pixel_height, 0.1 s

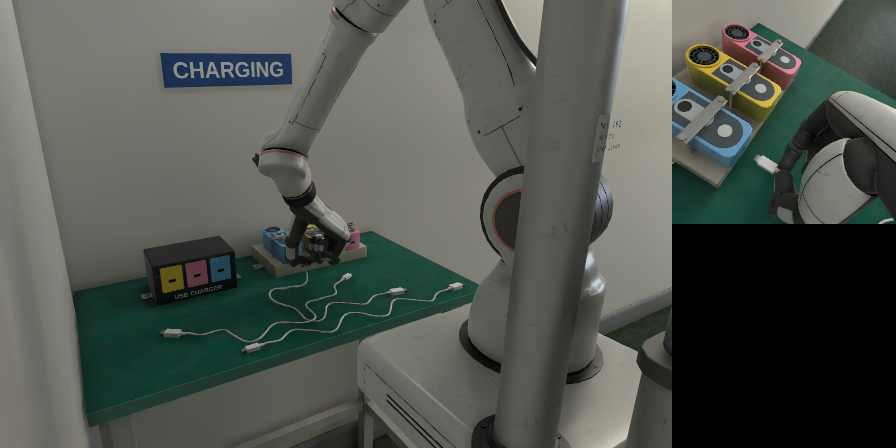R -72 417 960, -29 95 9, 80 19 57, 0, tips 24 57 155, 27 77 156, 9 62 96, -14 59 86, -30 57 78. Base. Camera 460, 0 31 95, 100 1 0

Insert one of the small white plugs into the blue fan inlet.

R304266044504496506500t501503498i501497498m500500500r500500500l501500500
